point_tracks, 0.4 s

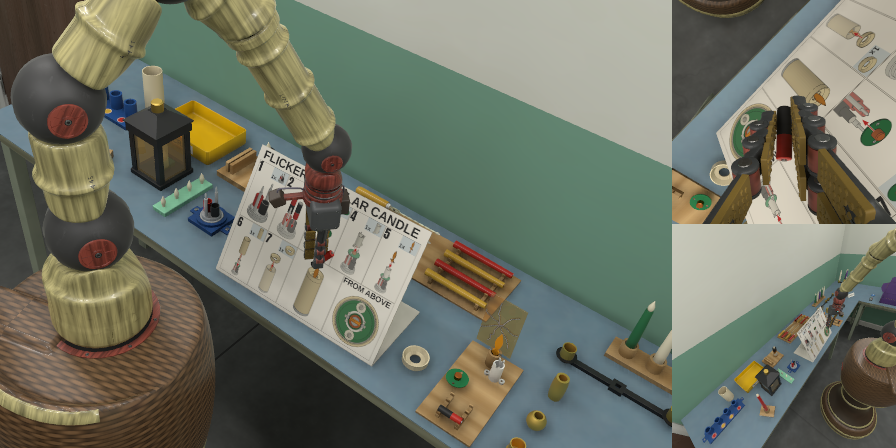R -36 60 1402, -8 66 74, -18 -74 64, 13. Base. Camera 1183, 9 -75 -66
0: (320.0, 212.0, 1.312)
1: (317.6, 261.2, 1.391)
2: (314.7, 247.9, 1.412)
base: (0.000, 0.000, 0.000)

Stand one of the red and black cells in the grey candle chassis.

0: (265.0, 186.9, 1.329)
1: (277.4, 232.2, 1.416)
2: (272.4, 221.2, 1.433)
